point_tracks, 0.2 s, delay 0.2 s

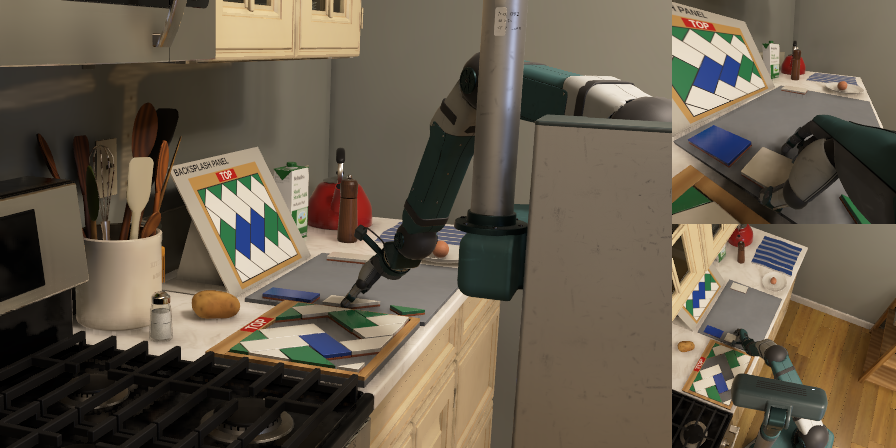R 29 146 1841, -63 72 28, 21 -19 96, 40, tips 15 9 124, 16 84 126, 6 43 74. Base. Camera 540, 3 -98 -20
0: (388.0, 252.9, 1.807)
1: (346.3, 299.7, 1.813)
2: (352.2, 291.8, 1.870)
3: (0.015, 0.009, 0.124)
4: (0.016, 0.084, 0.126)
5: (0.006, 0.043, 0.074)
base: (0.000, 0.000, 0.000)

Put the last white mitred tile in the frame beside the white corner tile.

0: (385.8, 256.3, 1.809)
1: (343.9, 302.9, 1.815)
2: (350.0, 294.9, 1.872)
4: (0.015, 0.085, 0.126)
5: (0.006, 0.043, 0.073)
